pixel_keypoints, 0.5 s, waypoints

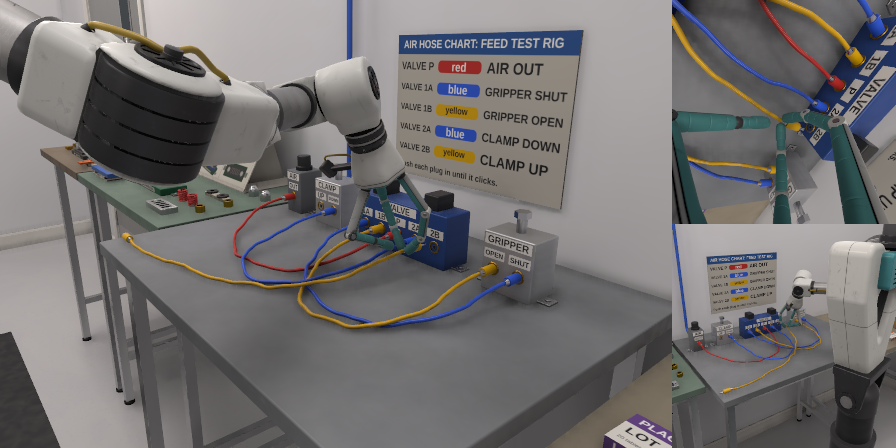R 116 40 918, 33 79 52, 72 -57 40, 15, tips 0 -27 168, 8 -1 196, -7 -1 195. Base. Camera 1227, -1 -95 -31

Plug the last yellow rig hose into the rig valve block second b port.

R550456509562554507580530511t500500500i478496490m522497490 B500500500
